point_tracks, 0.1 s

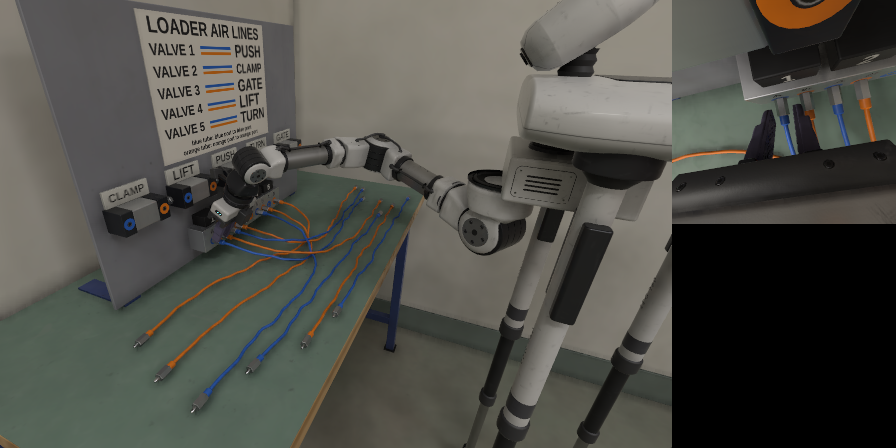R -290 26 885, -47 69 55, 39 -40 83, 22. Base. Camera 503, 2 -90 -44
0: (235.2, 198.9, 0.819)
1: (214.6, 236.9, 0.868)
2: (225.7, 229.8, 0.903)
base: (0.000, 0.000, 0.000)

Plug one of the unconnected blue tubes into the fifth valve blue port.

0: (246.6, 189.0, 0.812)
1: (225.2, 227.8, 0.861)
2: (236.1, 221.0, 0.896)
